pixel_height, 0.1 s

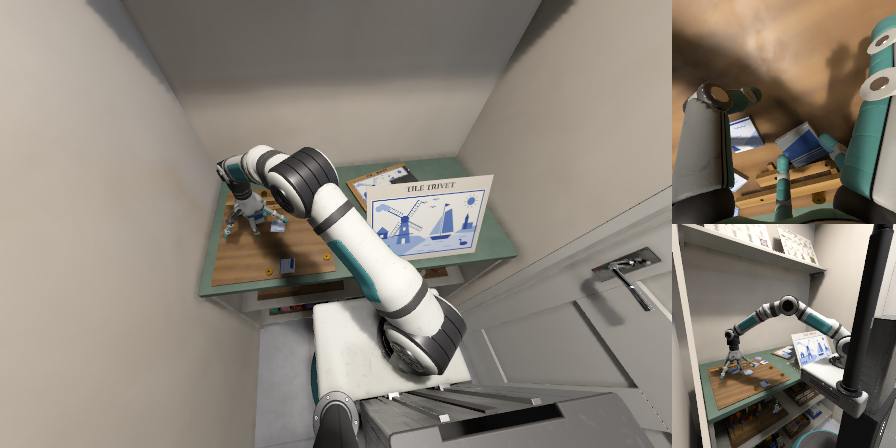R -309 730 494, 4 99 -12, -31 12 94, 94, tips 0 -54 147, 113 -36 129, 33 45 147, -34 45 147, -113 -37 129. Base. Head -8 56. Camera 777, 0 83 56, 100 0 0

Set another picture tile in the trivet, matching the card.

R256222052500500500486t500498500i500500500m495499499r506498499l500500500 B500500500 E500500
